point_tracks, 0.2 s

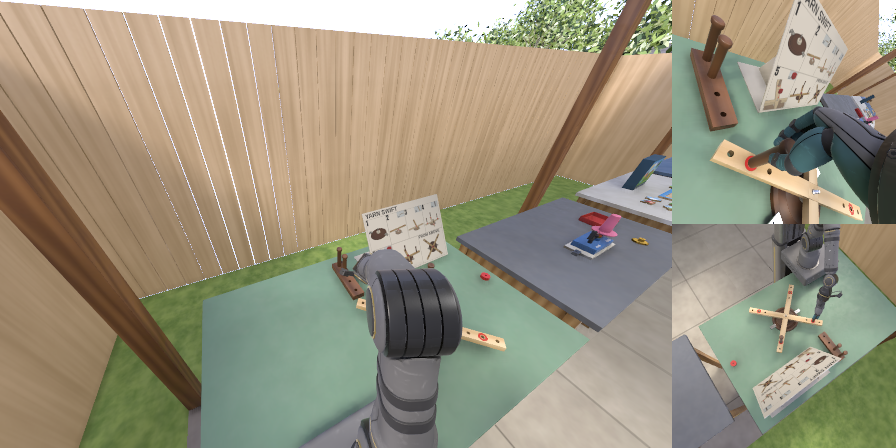R 130 218 745, 0 84 55, 56 -45 69, 10, tips 12 28 104, 18 50 105, 3 51 104. Base. Camera 727, 0 -84 -55
0: (378.0, 261.8, 0.680)
1: (372.1, 291.6, 0.735)
2: (376.1, 285.7, 0.756)
3: (0.012, 0.028, 0.104)
4: (0.018, 0.050, 0.105)
5: (0.003, 0.051, 0.104)
base: (0.000, 0.000, 0.000)

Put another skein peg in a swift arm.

0: (378.0, 262.9, 0.682)
1: (372.8, 291.6, 0.740)
2: (375.4, 287.7, 0.754)
3: (0.013, 0.038, 0.101)
4: (0.017, 0.045, 0.103)
5: (0.004, 0.045, 0.101)
